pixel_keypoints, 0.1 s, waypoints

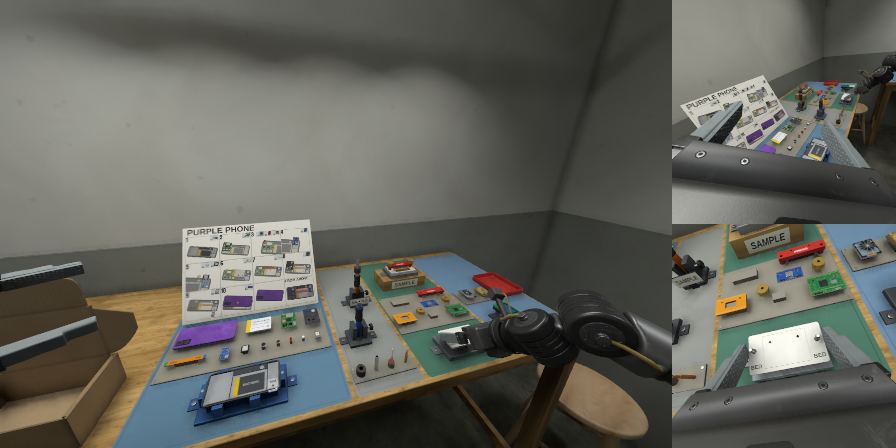R 337 290 597, -19 41 89, 97 -7 24, 103. L -373 104 324, 64 -17 75, 70 53 -48, 110. Base. Camera 509, 0 -95 -31

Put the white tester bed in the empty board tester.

R662667502606670504641657500 L106676500 B500500500
